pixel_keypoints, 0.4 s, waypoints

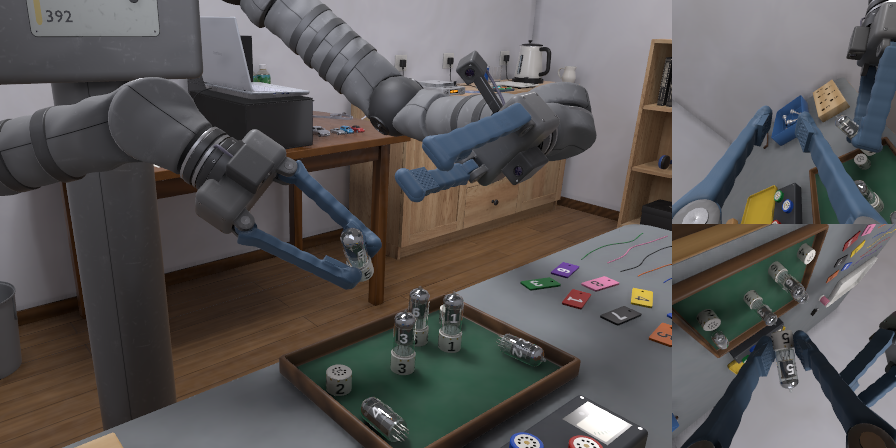R 20 35 578, 83 56 -2, 51 -73 45, 24. L 83 -50 518, -70 28 -65, -44 55 71, 30. Camera 346, 1 -94 -34

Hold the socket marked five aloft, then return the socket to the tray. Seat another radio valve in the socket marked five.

R454499590524622549535607535 L663384540583450552615412551
